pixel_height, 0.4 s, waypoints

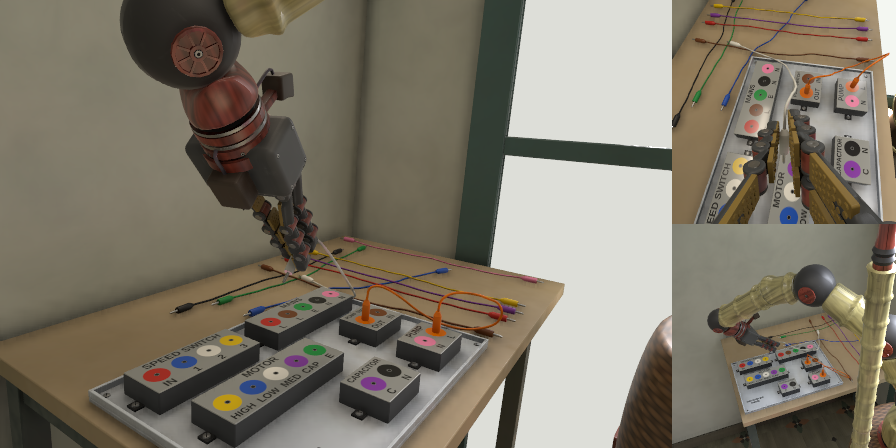R -39 151 545, 27 73 63, 92 -1 -38, 10. Camera 316, 1 22 98, 100 -6 0

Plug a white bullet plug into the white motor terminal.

R275260150508446500490
